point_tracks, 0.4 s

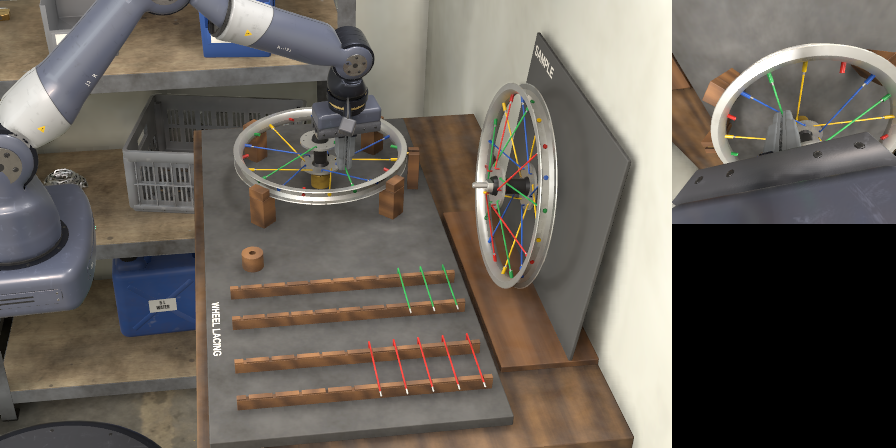R 15 -111 1813, -3 75 66, -96 17 -23, 1. Base. Camera 1036, 0 -83 -56
0: (345.9, 104.5, 1.733)
1: (349.0, 159.6, 1.815)
2: (337.5, 161.4, 1.811)
base: (0.000, 0.000, 0.000)

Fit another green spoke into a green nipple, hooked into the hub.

0: (345.5, 104.4, 1.735)
1: (352.5, 159.3, 1.818)
2: (333.9, 162.2, 1.810)
